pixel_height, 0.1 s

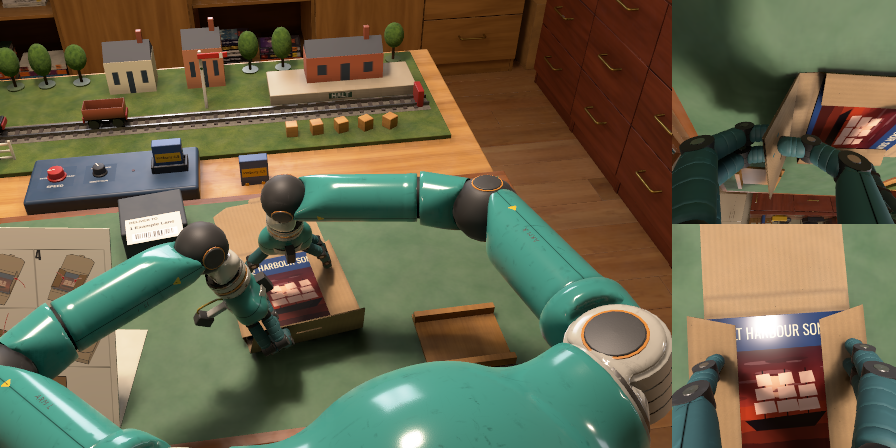R -92 889 930, -5 94 35, 96 -4 27, 126, tips 0 -76 145, 12 74 147, -12 74 146. L -92 864 753, 39 91 15, -31 -3 95, 0, tips 0 3 125, 12 -13 128, -12 -16 129. Base. Camera 920, 0 65 76, 100 0 0

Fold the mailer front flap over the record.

R285267028500499499500t500501500i500500500m500497501 L278331057500500500499t500489493i500510494m500511494 B500500500
